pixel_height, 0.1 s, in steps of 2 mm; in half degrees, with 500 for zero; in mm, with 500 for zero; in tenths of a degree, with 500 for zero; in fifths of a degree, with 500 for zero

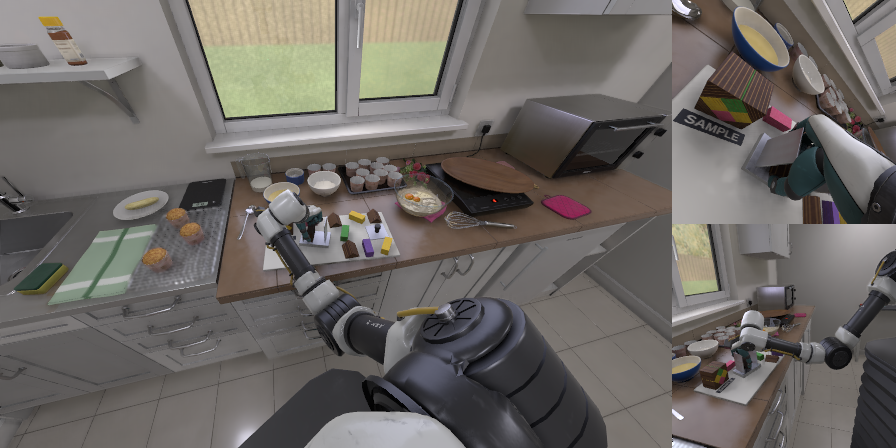R -89 563 552, 18 98 -2, 12 0 99, 33, tips 14 13 124, 15 80 125, 6 44 69, -10 41 61, -21 40 55. Base. Head -40 43. Camera 1527, 0 69 72, 100 0 0

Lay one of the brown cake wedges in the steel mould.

R308231480502500518485t500504500i501497501m500500501r500500500l500500500 B500500500
